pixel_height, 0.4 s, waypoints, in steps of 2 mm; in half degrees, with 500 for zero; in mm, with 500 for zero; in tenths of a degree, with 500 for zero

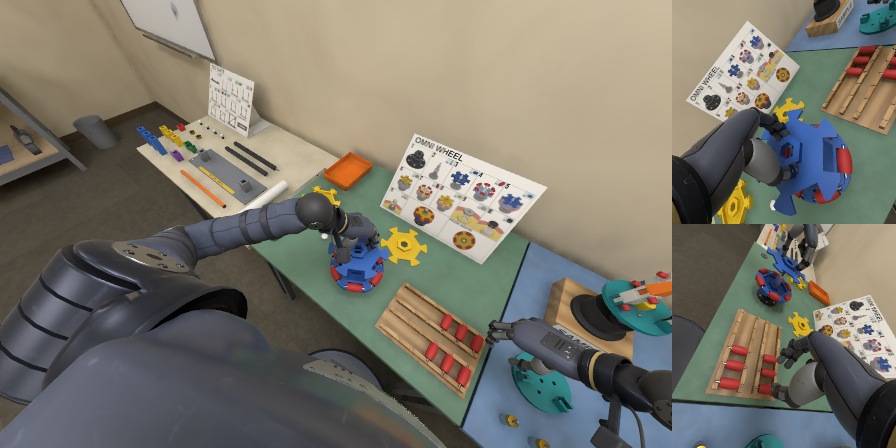R 358 545 59, 0 100 0, -55 0 83, 30, tips 15 24 124, 24 70 125, 7 69 125, -10 40 66, -21 39 60. L 62 536 302, 1 100 -1, -93 1 -38, 43, tips 15 -18 124, 23 -76 126, 7 -76 125, -10 -42 56, -22 -42 51. Base. Camera 1522, 0 81 58, 100 0 0

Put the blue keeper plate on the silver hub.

R503350489500500500501t500500500i500499500m500500500l500500500 L358253477500501501485t501479496i499511498m500511497r500500500l500500500 B500500500
